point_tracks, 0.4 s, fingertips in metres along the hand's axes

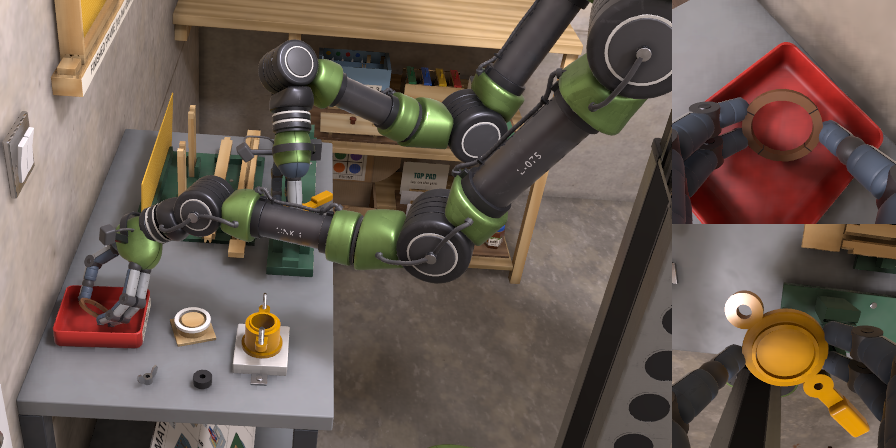R -79 -18 1416, -9 82 56, -21 -57 79, 52, tips 0 -35 145, 12 34 147, -12 34 147. L -363 124 1325, -55 83 7, -69 -50 52, 46, tips 0 32 145, 12 -32 147, -12 -31 146. Base. Camera 920, 8 -82 -57
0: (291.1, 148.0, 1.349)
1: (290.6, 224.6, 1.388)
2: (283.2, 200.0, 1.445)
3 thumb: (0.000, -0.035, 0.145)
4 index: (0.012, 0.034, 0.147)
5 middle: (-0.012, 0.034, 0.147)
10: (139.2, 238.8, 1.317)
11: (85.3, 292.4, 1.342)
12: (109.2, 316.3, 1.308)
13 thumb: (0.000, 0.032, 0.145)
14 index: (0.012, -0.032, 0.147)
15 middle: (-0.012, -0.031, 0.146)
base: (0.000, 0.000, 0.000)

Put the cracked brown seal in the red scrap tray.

0: (290.9, 148.0, 1.349)
1: (289.6, 222.0, 1.394)
2: (283.8, 202.5, 1.439)
3 thumb: (0.000, -0.018, 0.142)
4 index: (0.012, 0.020, 0.144)
5 middle: (-0.012, 0.021, 0.144)
10: (139.7, 243.3, 1.322)
11: (88.5, 299.2, 1.344)
12: (107.0, 317.8, 1.317)
13 thumb: (0.000, 0.024, 0.143)
14 index: (0.012, -0.024, 0.145)
15 middle: (-0.012, -0.025, 0.145)
